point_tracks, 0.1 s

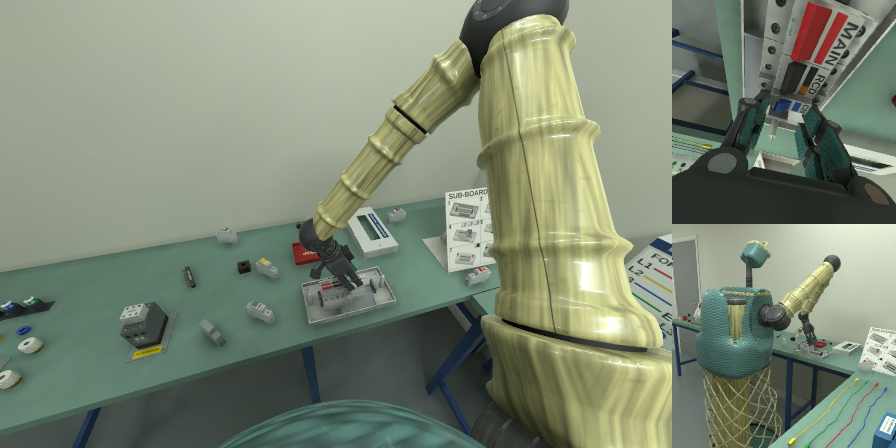R 48 171 716, 43 62 66, -28 -60 75, 43. Base. Camera 674, 0 -78 -62
0: (333.9, 256.8, 0.637)
1: (353.4, 284.4, 0.692)
2: (346.9, 269.0, 0.739)
base: (0.000, 0.000, 0.000)

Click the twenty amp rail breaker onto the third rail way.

0: (334.7, 260.9, 0.648)
1: (353.3, 286.5, 0.706)
2: (347.9, 273.4, 0.747)
